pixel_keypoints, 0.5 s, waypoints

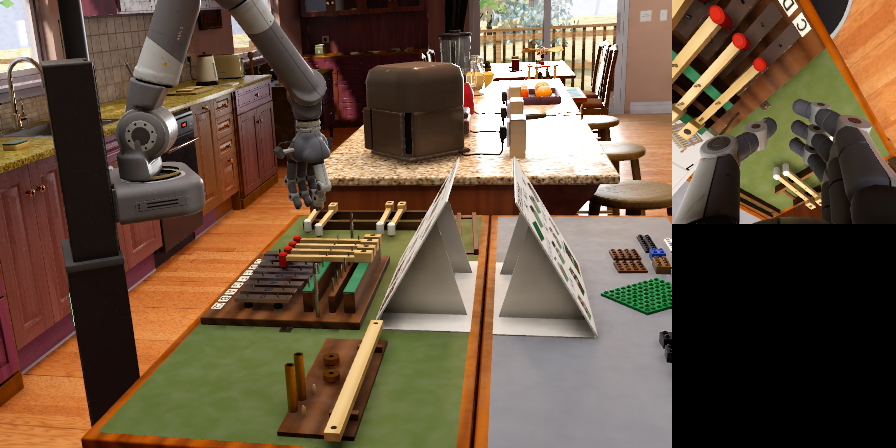R -61 -63 1944, 4 95 30, -57 -23 79, 19, tips 0 -22 176, 30 20 178, 0 20 178, -30 20 178. Base. Camera 627, -6 -96 -27

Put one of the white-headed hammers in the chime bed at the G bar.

R478391551487458552472455548t500501500i500500500m500500500r500500500 B500500500
